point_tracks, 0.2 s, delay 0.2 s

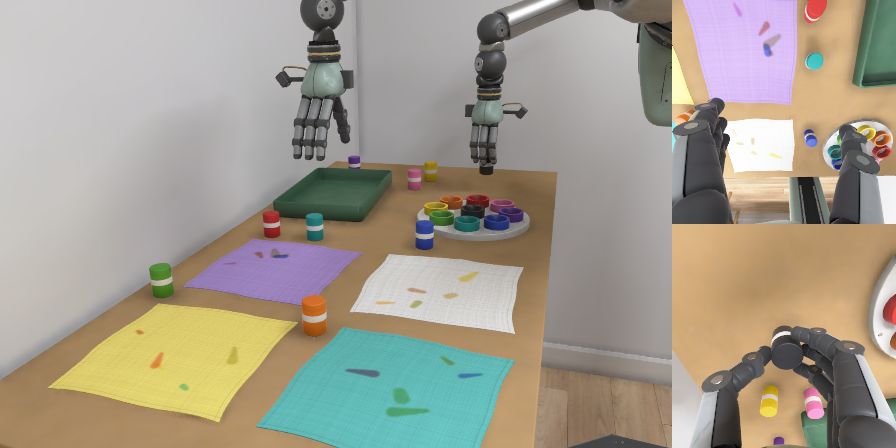R 389 -175 1549, 4 95 32, -43 31 -85, 31, tips 0 -22 144, 23 17 145, 0 27 148, -23 16 145. L -15 -151 1113, 4 95 32, 44 -31 84, 126, tips 0 76 145, 23 -74 147, 0 -74 147, -23 -74 147. Base. Camera 443, -4 -94 -33
0: (487.4, 108.5, 1.510)
1: (487.4, 153.2, 1.570)
2: (483.1, 157.4, 1.527)
3: (0.000, -0.022, 0.144)
4: (0.023, 0.017, 0.145)
5: (0.000, 0.027, 0.148)
6: (-0.023, 0.016, 0.145)
10: (324.1, 75.7, 1.074)
11: (343.7, 134.7, 1.174)
12: (308.1, 149.9, 1.051)
13: (0.000, 0.076, 0.145)
14: (0.023, -0.074, 0.147)
15: (0.000, -0.074, 0.147)
16: (-0.023, -0.074, 0.147)
base: (0.000, 0.000, 0.000)

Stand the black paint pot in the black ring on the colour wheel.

0: (484.1, 105.0, 1.439)
1: (483.7, 152.6, 1.493)
2: (480.4, 155.6, 1.462)
3: (0.000, -0.020, 0.144)
4: (0.023, 0.019, 0.146)
5: (0.000, 0.018, 0.146)
6: (-0.023, 0.019, 0.145)
10: (323.7, 75.9, 1.073)
11: (343.3, 134.9, 1.174)
12: (307.8, 150.2, 1.051)
